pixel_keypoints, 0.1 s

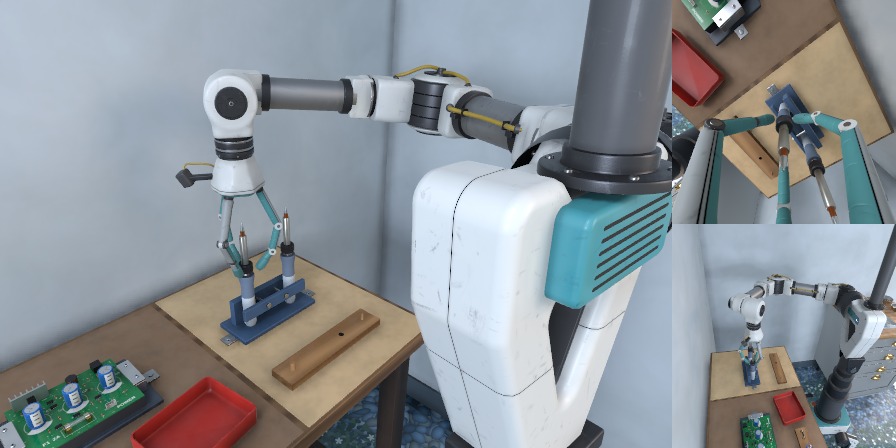R -161 73 819, -1 90 44, 30 -41 86, 33, tips 0 -23 199, 20 12 199, -20 11 199. Base. Camera 564, 1 -90 -44

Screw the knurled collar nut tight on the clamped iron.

R404467501403570503415550498t500500500i500500500m500500500
